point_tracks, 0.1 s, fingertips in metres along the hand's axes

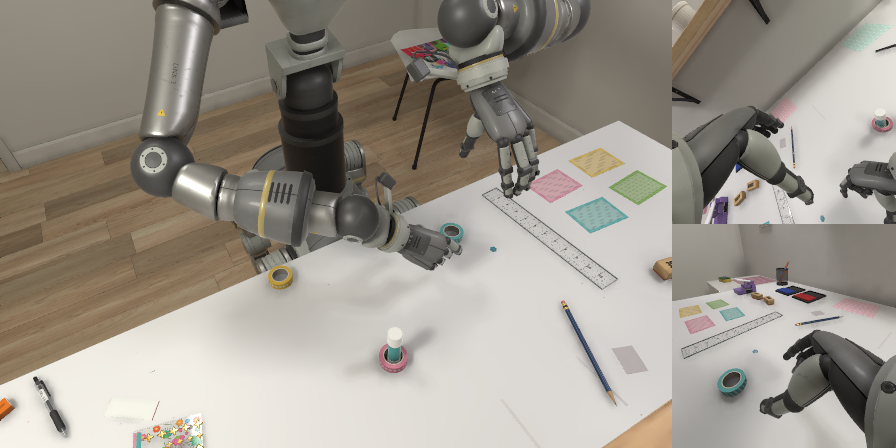R 184 37 855, 38 13 92, 85 34 -40, 42, tips 13 2 104, 13 76 106, 5 37 62, -8 34 55, -18 33 50. L 210 -75 660, 6 70 71, -47 -61 64, 81, tips 13 10 103, 18 -89 104, 3 -90 105, -11 -90 102, -24 -88 86. Camera 711, -6 -70 -71
0: (423.3, 236.2, 0.745)
1: (421.2, 237.4, 0.868)
2: (453.2, 249.6, 0.843)
3 thumb: (0.013, 0.002, 0.104)
4 index: (0.013, 0.076, 0.106)
5 middle: (0.005, 0.037, 0.062)
6 ring: (-0.008, 0.034, 0.055)
7 little: (-0.018, 0.033, 0.050)
10: (502.7, 91.7, 0.574)
11: (463.0, 150.6, 0.692)
12: (511.5, 189.6, 0.627)
13 thumb: (0.013, 0.010, 0.103)
14 index: (0.018, -0.089, 0.104)
15 middle: (0.003, -0.090, 0.105)
16 ring: (-0.011, -0.090, 0.102)
17 little: (-0.024, -0.088, 0.086)

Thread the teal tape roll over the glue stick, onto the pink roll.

0: (435.6, 221.7, 0.782)
1: (429.7, 224.7, 0.904)
2: (461.2, 234.5, 0.882)
4 index: (0.013, 0.076, 0.105)
7 little: (-0.018, 0.033, 0.049)
10: (502.6, 91.6, 0.574)
11: (462.9, 150.6, 0.692)
12: (511.4, 189.6, 0.627)
